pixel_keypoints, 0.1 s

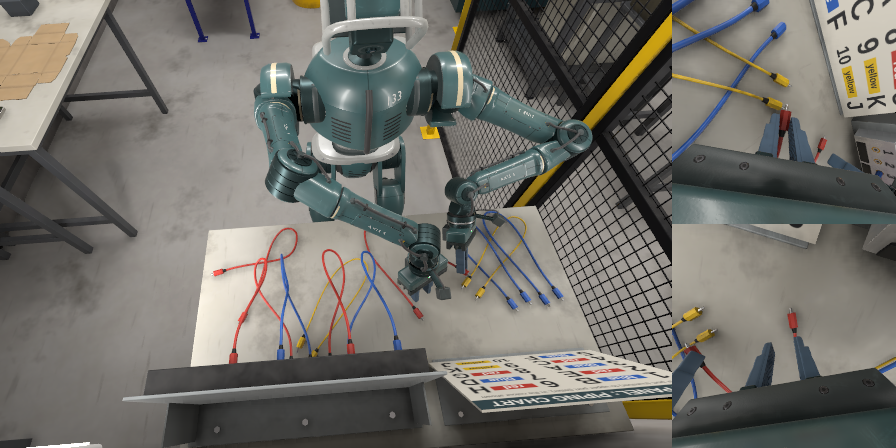R 214 172 835, 15 65 74, -83 49 -26, 28. L 335 114 880, 14 93 33, -55 35 -76, 14. Base. Camera 887, -2 -49 -87

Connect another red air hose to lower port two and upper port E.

R586579507591609505578624505 L623500500623565507625560494
